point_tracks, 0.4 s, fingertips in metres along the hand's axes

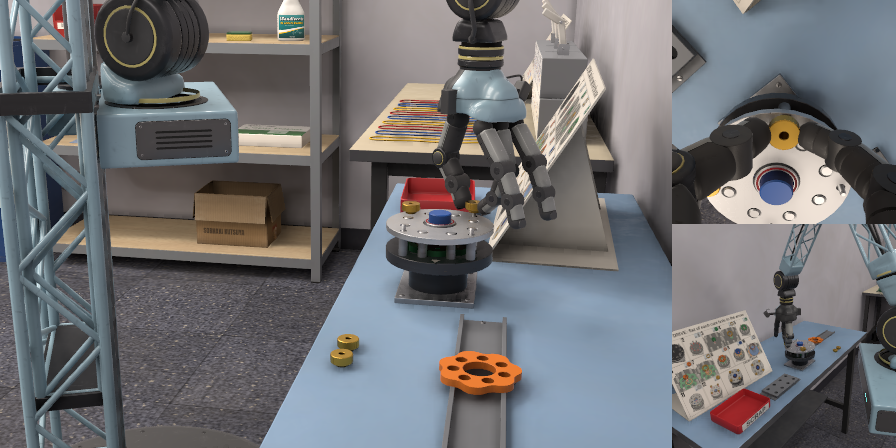R 190 -38 1195, 0 96 28, 62 22 -76, 18, tips 0 -22 175, 30 101 173, 0 20 177, -30 101 173. Camera 426, 0 -96 -28
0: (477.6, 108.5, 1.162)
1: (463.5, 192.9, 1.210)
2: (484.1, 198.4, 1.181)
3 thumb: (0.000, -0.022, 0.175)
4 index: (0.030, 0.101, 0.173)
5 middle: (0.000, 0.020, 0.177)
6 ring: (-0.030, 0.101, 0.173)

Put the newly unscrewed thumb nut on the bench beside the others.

0: (467.9, 86.5, 1.134)
1: (456.9, 174.9, 1.175)
2: (471.7, 177.6, 1.160)
3 thumb: (0.000, -0.014, 0.172)
4 index: (0.030, 0.095, 0.176)
5 middle: (0.000, 0.006, 0.172)
6 ring: (-0.030, 0.095, 0.176)
